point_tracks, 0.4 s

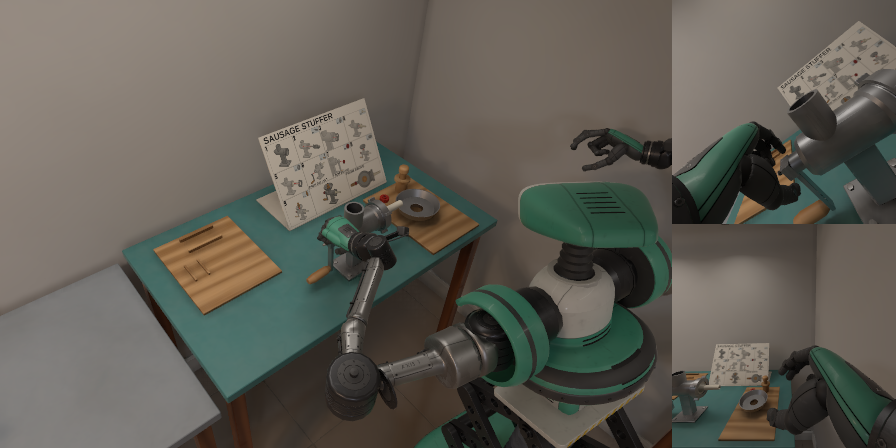R 639 -176 1302, -82 41 41, -30 -90 31, 50, tips 15 14 125, 24 79 125, 6 79 125, -10 40 66, -22 39 60. L -10 43 1314, -35 37 86, 53 84 -14, 31, tips 15 -15 124, 15 -79 125, 6 -44 73, -10 -41 63, -22 -40 58. Base. Camera 1070, 4 -74 -67
0: (629.5, 132.8, 1.253)
1: (586.9, 166.7, 1.291)
2: (574.8, 143.6, 1.313)
3: (0.015, 0.014, 0.125)
4: (0.024, 0.079, 0.125)
5: (0.006, 0.079, 0.125)
6: (-0.010, 0.040, 0.066)
7: (-0.022, 0.039, 0.060)
10: (348.2, 222.5, 1.210)
11: (336.2, 247.6, 1.310)
12: (325.9, 231.3, 1.317)
13: (0.015, -0.015, 0.124)
14: (0.015, -0.079, 0.125)
15: (0.006, -0.044, 0.073)
16: (-0.010, -0.041, 0.063)
17: (-0.022, -0.040, 0.058)
base: (0.000, 0.000, 0.000)

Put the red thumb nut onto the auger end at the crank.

0: (629.6, 132.7, 1.253)
1: (587.0, 166.8, 1.291)
2: (574.8, 143.6, 1.313)
4: (0.023, 0.079, 0.125)
7: (-0.021, 0.039, 0.060)
10: (348.2, 221.9, 1.203)
11: (336.1, 247.1, 1.303)
12: (325.8, 230.8, 1.310)
13: (0.015, -0.016, 0.124)
14: (0.015, -0.078, 0.125)
15: (0.006, -0.044, 0.074)
16: (-0.010, -0.041, 0.066)
17: (-0.022, -0.039, 0.058)
